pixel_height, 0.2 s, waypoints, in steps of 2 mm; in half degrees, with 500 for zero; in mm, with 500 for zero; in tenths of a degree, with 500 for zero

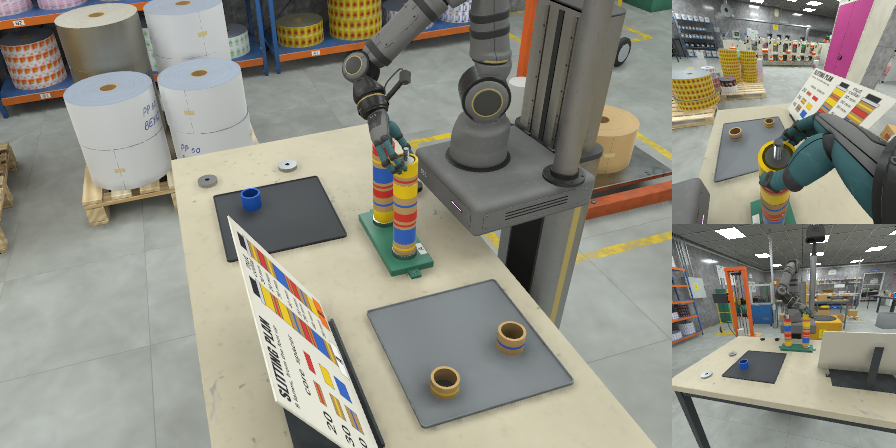R 106 610 1039, 59 77 -25, -38 0 -92, 44, tips 13 10 105, 18 66 105, 3 67 105. Base. Camera 1646, -3 59 81, 100 5 0

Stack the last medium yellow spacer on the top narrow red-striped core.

R404160518500501500518t499490500i500511500m500511500 B500500500
